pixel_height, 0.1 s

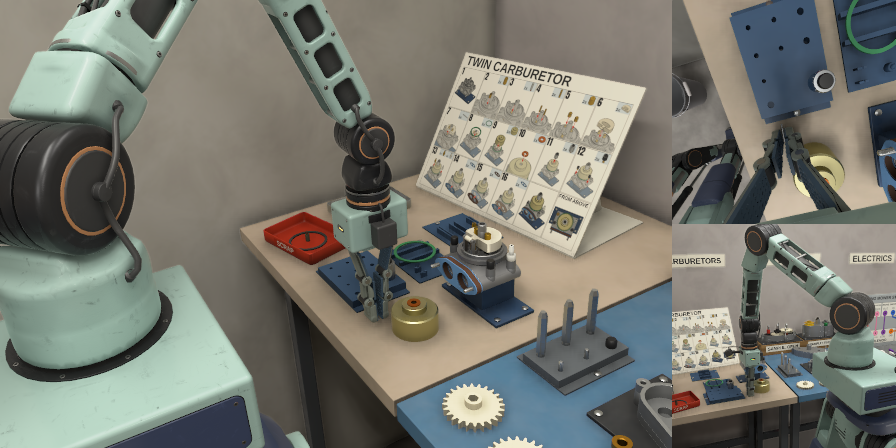R 7 590 860, -1 100 0, 89 1 45, 6. Base. Camera 610, -4 46 89, 100 9 0

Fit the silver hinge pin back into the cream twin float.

R366309020500500500502 B500500500
